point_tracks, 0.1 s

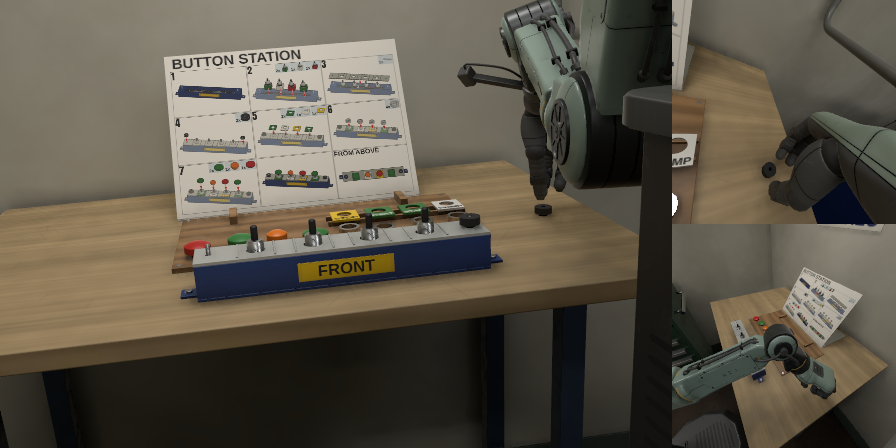R 318 -62 1101, 7 96 29, 55 -28 79, 34, tips 19 29 148, 31 82 150, 8 83 150, -13 48 80. Base. Camera 331, -7 -95 -29
0: (547.0, 102.5, 1.066)
1: (539.8, 186.3, 1.079)
2: (551.3, 178.0, 1.122)
3: (0.019, 0.029, 0.148)
4: (0.031, 0.082, 0.150)
5: (0.008, 0.083, 0.150)
6: (-0.013, 0.048, 0.080)
base: (0.000, 0.000, 0.000)

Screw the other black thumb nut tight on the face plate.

0: (546.9, 103.0, 1.066)
1: (539.6, 186.8, 1.079)
2: (551.2, 178.3, 1.122)
3: (0.019, 0.030, 0.148)
5: (0.008, 0.082, 0.150)
6: (-0.013, 0.048, 0.079)
